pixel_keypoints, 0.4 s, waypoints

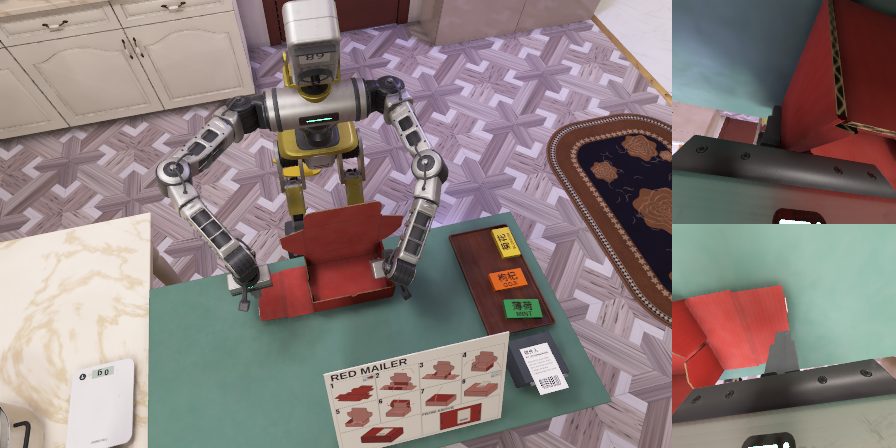R -227 201 1181, 4 51 86, -97 24 -10, 0. L 145 114 1266, -12 -5 99, -97 21 -10, 9. Base. Camera 1960, -3 -51 -86

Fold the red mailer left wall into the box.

R407585547419607543412610543 L556565512543557511549554511 B500500500
